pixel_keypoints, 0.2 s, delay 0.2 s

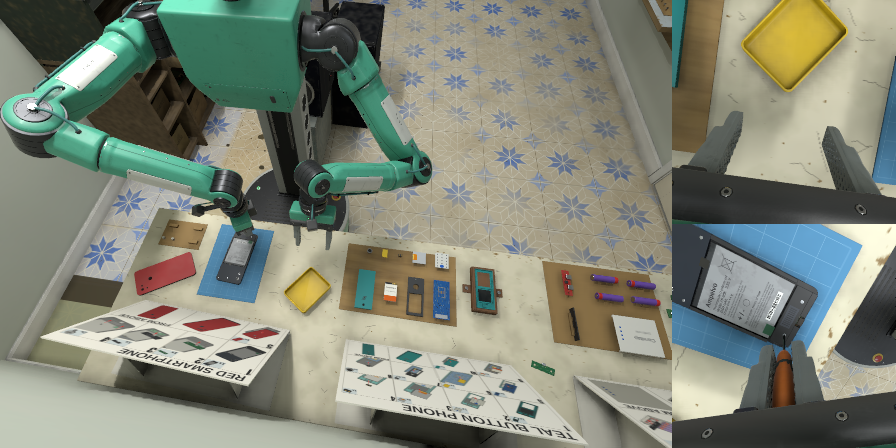R -259 15 987, 1 48 88, -41 -80 44, 15. L -63 51 923, -5 75 66, -99 -14 9, 71. Base. Camera 1751, -2 -48 -88

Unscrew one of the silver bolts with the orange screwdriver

R401479517415512521409508510 L476475500 B500500500
